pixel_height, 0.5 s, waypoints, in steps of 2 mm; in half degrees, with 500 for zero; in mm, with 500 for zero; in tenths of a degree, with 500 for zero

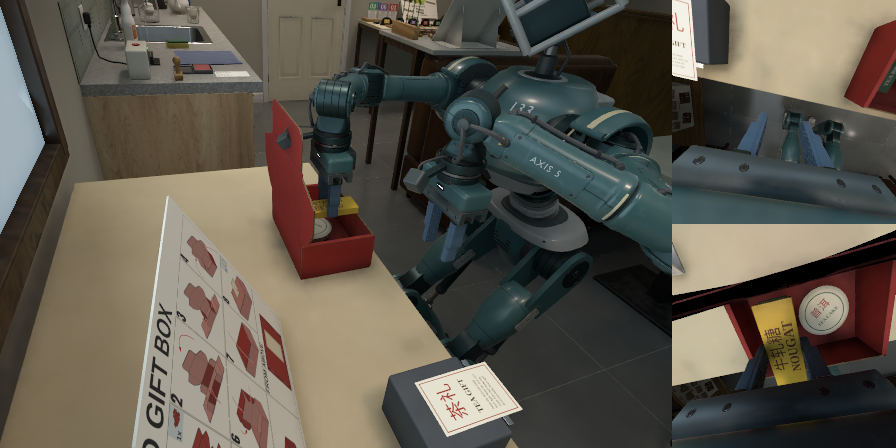R 16 411 702, 1 100 0, -34 1 94, 44. L 195 370 531, 0 100 0, -35 0 93, 45. Base. Camera 1334, 4 54 84, 100 -8 0

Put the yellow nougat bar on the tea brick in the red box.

R327207459499500501490 L438243482 B500500500
